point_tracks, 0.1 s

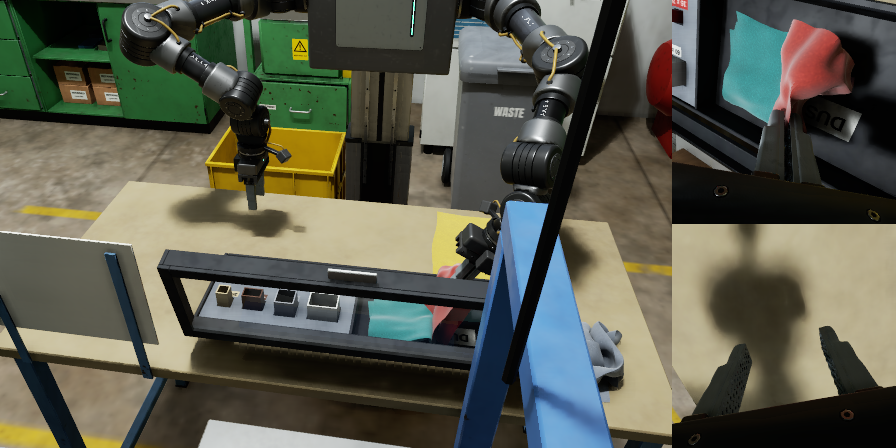R -199 -66 1415, -1 83 55, -15 54 -82, 60. L 236 113 1106, -46 67 58, 87 45 18, 3. Base. Camera 884, 0 -80 -60
0: (251.9, 153.5, 1.349)
1: (259.7, 188.8, 1.448)
2: (251.1, 205.1, 1.382)
10: (494.6, 241.3, 1.036)
11: (460.8, 283.6, 1.108)
12: (451.2, 278.6, 1.104)
base: (0.000, 0.000, 0.000)

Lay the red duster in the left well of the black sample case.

0: (251.9, 153.4, 1.349)
1: (259.7, 188.8, 1.449)
2: (251.1, 205.0, 1.383)
10: (504.5, 245.8, 1.040)
11: (468.2, 287.0, 1.111)
12: (459.9, 282.3, 1.107)
